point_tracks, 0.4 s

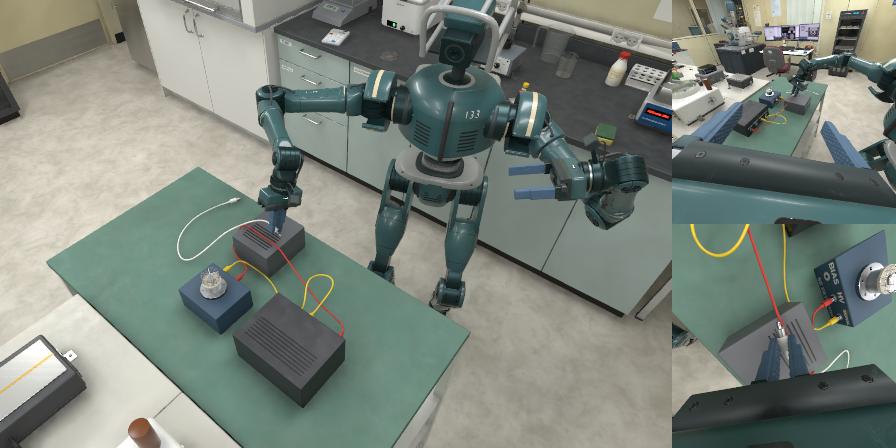R -168 9 1310, -21 84 49, -76 18 -62, 12. L 382 -89 996, -96 5 27, 21 -48 85, 110. Base. Camera 1085, 1 -70 -71
0: (280.9, 188.3, 1.251)
1: (279.3, 225.4, 1.320)
2: (269.4, 227.5, 1.300)
10: (579.0, 176.3, 0.963)
11: (513.1, 168.8, 1.051)
12: (520.0, 193.9, 0.940)
base: (0.000, 0.000, 0.000)

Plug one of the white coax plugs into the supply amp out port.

0: (298.1, 209.6, 1.190)
1: (296.5, 249.7, 1.249)
2: (289.0, 249.0, 1.246)
10: (579.1, 176.3, 0.963)
11: (513.1, 168.8, 1.051)
12: (520.0, 194.0, 0.940)
